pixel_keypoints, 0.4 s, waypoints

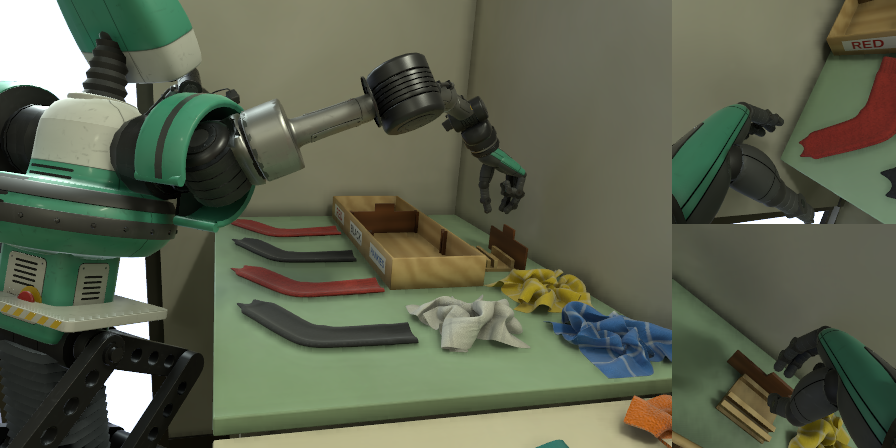R 348 -37 1166, -5 96 26, 95 -3 30, 26, tips 15 26 124, 24 67 125, 6 68 125, -10 41 66, -21 39 59. L -268 -139 1302, -4 96 26, -43 22 -88, 96, tips 15 12 123, 21 -106 124, 4 -106 125, -13 -107 122, -28 -104 102. Base. Camera 377, 4 -96 -26

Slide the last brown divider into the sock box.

R679411492661494494683494490t500500500i500500500m500500500r500500500l500500500 L389338500 B500500500
